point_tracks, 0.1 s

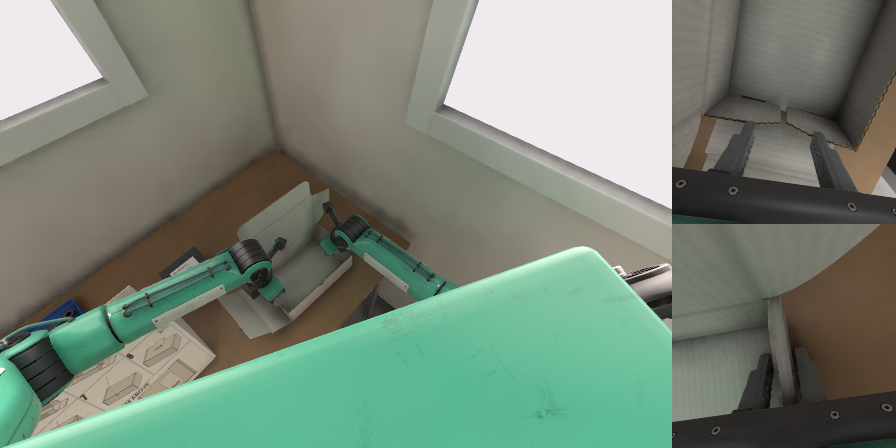R -31 55 950, -35 16 92, 71 -60 38, 24. L -181 190 799, 0 54 84, 76 54 -35, 57. Base. Camera 1655, 0 -55 -84
0: (339.1, 235.4, 0.840)
1: (320.6, 244.3, 0.942)
2: (330.4, 235.9, 0.959)
10: (258.7, 275.6, 0.698)
11: (278.2, 301.9, 0.785)
12: (259.0, 284.2, 0.813)
base: (0.000, 0.000, 0.000)

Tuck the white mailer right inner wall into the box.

0: (339.7, 234.0, 0.839)
1: (322.9, 241.5, 0.944)
2: (329.1, 236.2, 0.955)
10: (259.7, 277.7, 0.704)
11: (278.5, 303.7, 0.791)
12: (259.4, 285.9, 0.818)
